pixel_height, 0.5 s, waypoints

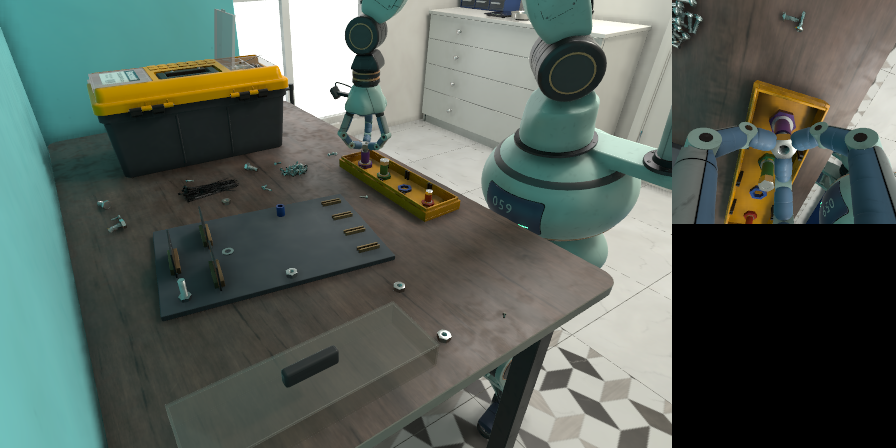R 65 398 973, 2 100 2, 94 -3 33, 17, tips 0 -17 131, 14 8 132, -15 8 132. Base. Camera 453, -1 53 85, 100 1 0

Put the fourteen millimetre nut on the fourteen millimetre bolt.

R365147054501552502485t500504498i494496497m505496497
